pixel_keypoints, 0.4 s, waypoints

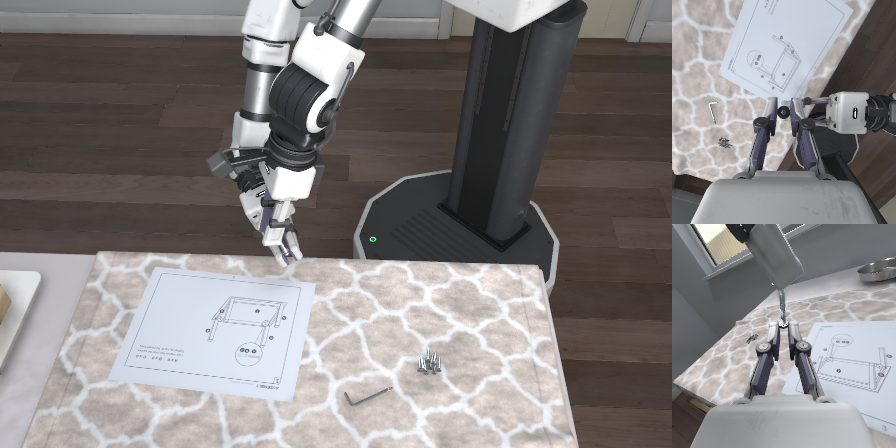R -74 42 970, 34 69 -64, -89 45 1, 10. L -93 7 907, -26 73 64, -34 -69 64, 16. Camera 1598, -2 -68 -74

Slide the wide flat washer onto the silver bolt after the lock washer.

R429462500456535500445545500 L454412507432499504438521509
